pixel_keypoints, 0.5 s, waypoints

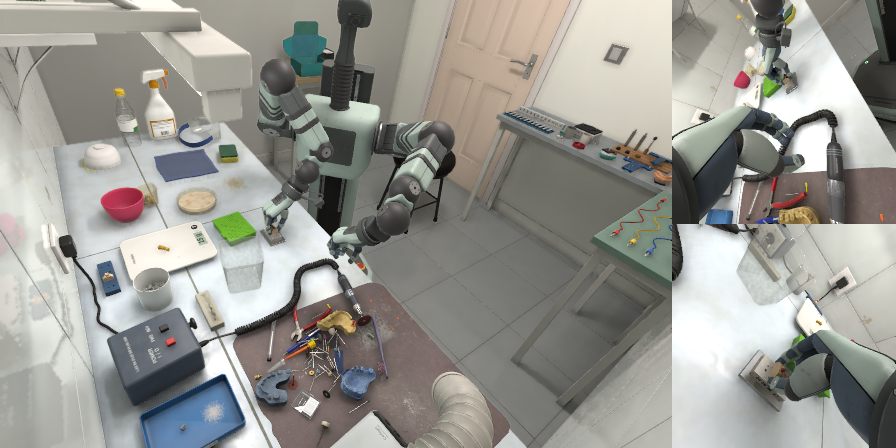R -184 18 1061, -17 80 58, -81 22 -54, 7, tips 10 26 104, 14 53 106, 5 38 52, -8 36 47. L 21 81 885, -12 77 63, 86 39 -32, 24, tips 12 -21 105, 20 -58 105, 5 -58 105, -8 -34 55. Base. Camera 728, 11 -77 -62

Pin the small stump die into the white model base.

R443453497443502498432506492t500498499i500502500m500500501r500500500 L514491500514551501501542498t500500500i500499500m500500500r500500500
